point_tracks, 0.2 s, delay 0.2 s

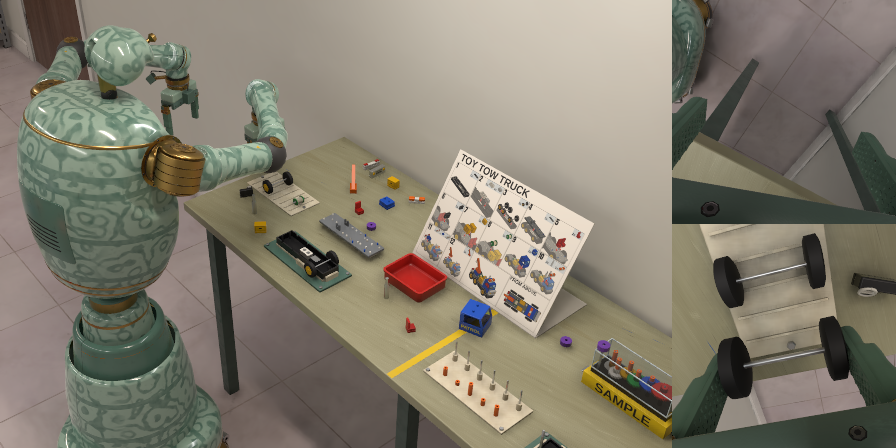R -201 -191 2538, 2 81 58, -78 37 -50, 78. L -454 -300 2577, 0 81 58, 50 -50 70, 110. Base. Camera 1410, 0 -81 -58
0: (263.3, 121.3, 2.468)
1: (279.6, 151.9, 2.562)
2: (252.0, 163.3, 2.513)
10: (177.3, 85.0, 2.507)
11: (195.0, 112.5, 2.622)
12: (167.6, 131.1, 2.531)
base: (0.000, 0.000, 0.000)

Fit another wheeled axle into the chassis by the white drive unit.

0: (267.7, 108.7, 2.378)
1: (284.2, 141.1, 2.472)
2: (255.7, 152.4, 2.423)
10: (177.2, 85.0, 2.506)
11: (195.0, 112.5, 2.622)
12: (167.5, 131.1, 2.531)
